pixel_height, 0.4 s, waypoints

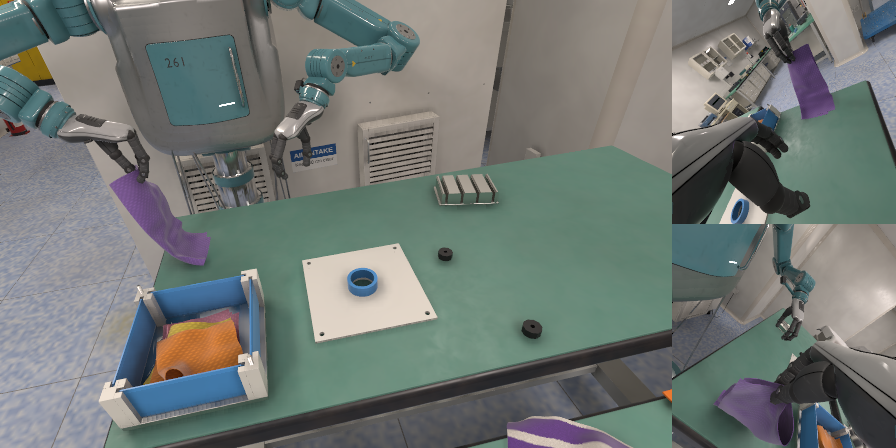R -414 308 652, 17 99 2, 97 -17 15, 0, tips 16 42 126, 22 54 127, 5 51 127. L -122 362 747, -6 100 -6, 63 8 78, 62, tips 15 -8 124, 21 -85 125, 4 -86 125. Base. Camera 503, -5 57 82, 100 8 0

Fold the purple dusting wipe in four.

R132155232499500513500t501525491i498484493m500490495 L293165142500500500501t500500500i500500500m500500500
